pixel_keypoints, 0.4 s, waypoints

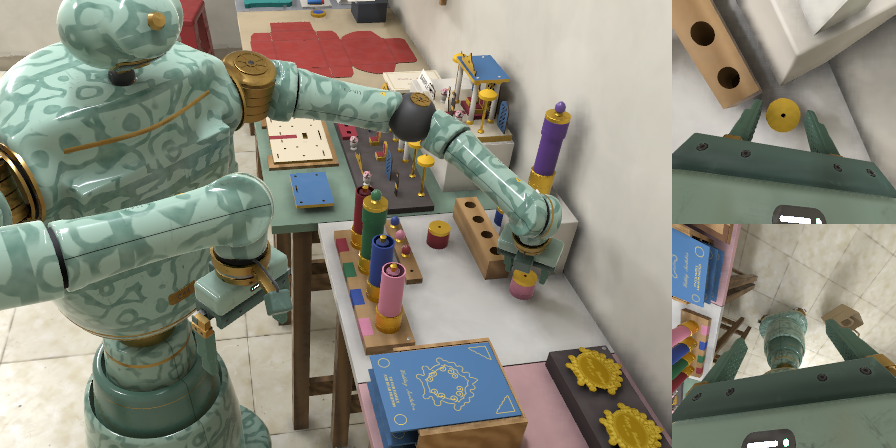R -116 147 873, -4 79 61, -66 44 -60, 110. L 380 94 1342, 17 52 84, 87 33 -38, 59. Base. Camera 941, 4 -79 -61

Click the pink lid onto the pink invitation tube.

R406564500 L689541514704595512666574512 B500500500
